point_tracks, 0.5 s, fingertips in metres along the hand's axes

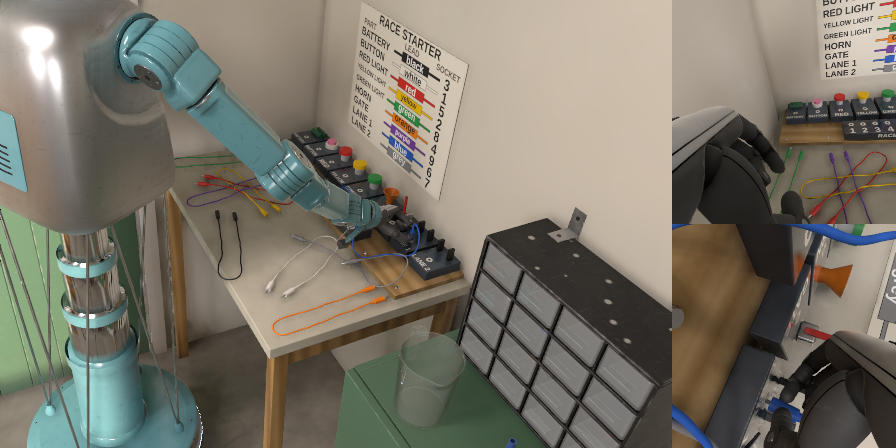R 194 33 1614, 80 58 17, 23 -55 81, 0, tips 16 36 106, 18 58 107, 7 45 63. L -444 -347 1630, 34 90 29, -57 44 -70, 12, tips 17 -28 107, 17 -66 108, 6 -44 74. Base. Camera 994, 9 -81 -58
0: (374.8, 208.0, 1.594)
1: (412.0, 238.3, 1.606)
2: (413.1, 233.8, 1.622)
3 thumb: (0.016, 0.036, 0.106)
4 index: (0.018, 0.058, 0.107)
5 middle: (0.007, 0.045, 0.063)
10: (138.9, 39.0, 1.596)
11: (154.3, 87.4, 1.619)
12: (163.9, 83.8, 1.641)
13 thumb: (0.017, -0.028, 0.107)
14 index: (0.017, -0.066, 0.108)
15 middle: (0.006, -0.044, 0.074)
base: (0.000, 0.000, 0.000)

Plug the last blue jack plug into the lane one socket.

0: (373.8, 210.6, 1.597)
1: (410.8, 241.1, 1.609)
2: (411.8, 236.6, 1.625)
3 thumb: (0.020, 0.051, 0.098)
4 index: (0.022, 0.044, 0.099)
5 middle: (0.007, 0.044, 0.063)
10: (139.4, 39.1, 1.596)
11: (154.7, 87.5, 1.619)
12: (164.4, 83.8, 1.641)
